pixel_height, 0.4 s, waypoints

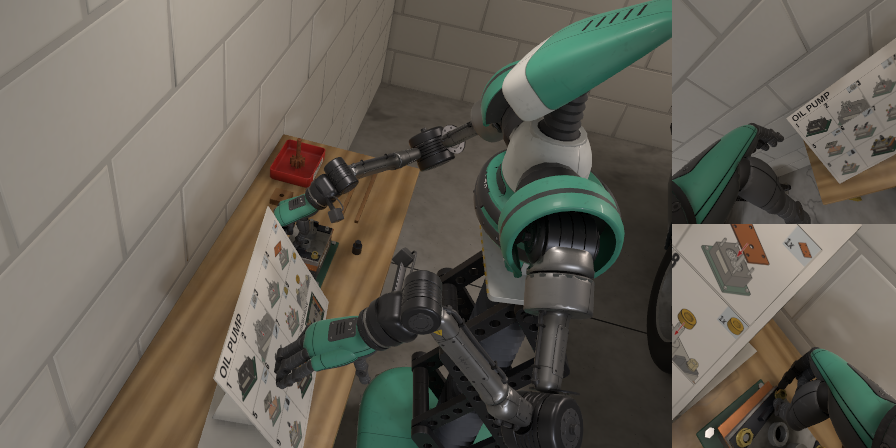R 0 1046 1074, 0 100 0, -99 0 -10, 4, tips 14 33 123, 17 61 125, 7 44 64, -9 41 57, -22 41 52. L 68 790 554, 0 100 0, 100 0 -9, 96, tips 15 12 123, 21 -106 124, 4 -106 125, -13 -107 122, -28 -104 102. Base. Camera 1132, 7 67 74, 99 -11 0

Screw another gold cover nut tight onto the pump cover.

R288244086500411500499t501500500i500499500m500500500r500500500l500500500 L324371342 B500500500
